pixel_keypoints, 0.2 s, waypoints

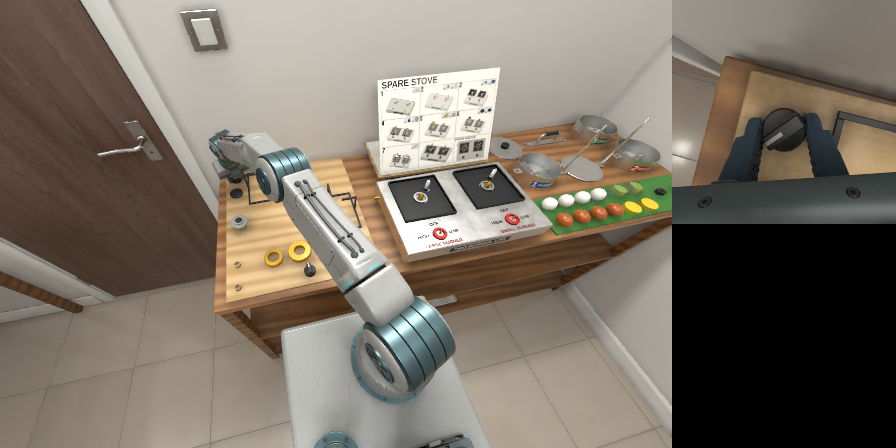R -378 -175 990, -21 27 94, 84 -44 32, 33. Base. Head -14 54. Camera 727, 0 -58 -81

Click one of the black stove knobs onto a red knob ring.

R392400483396426490401422480
